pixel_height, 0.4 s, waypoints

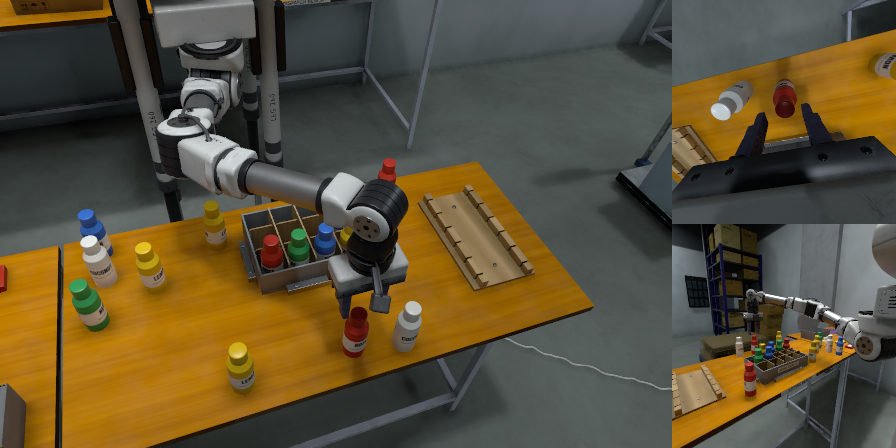R 84 684 451, 0 100 0, -94 0 -34, 48. Base. Camera 824, 5 73 68, 100 -6 0

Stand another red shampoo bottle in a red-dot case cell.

R358317107500499501500 B499500500
